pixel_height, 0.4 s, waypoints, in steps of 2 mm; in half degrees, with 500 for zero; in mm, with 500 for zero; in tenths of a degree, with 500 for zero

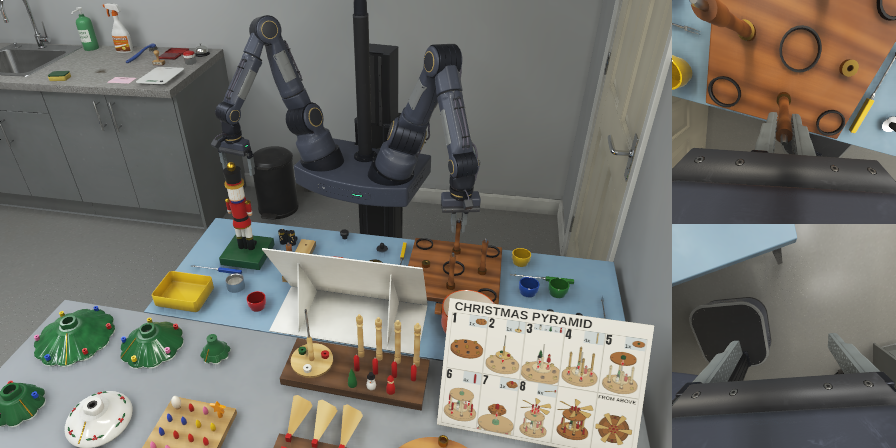R -424 1011 1822, 0 100 0, -89 0 45, 110. L 316 1035 1417, 0 100 0, -100 0 5, 17. Base. Camera 1902, -4 58 82, 100 6 0

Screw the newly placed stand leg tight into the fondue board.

R238168445 L457227433500606500483
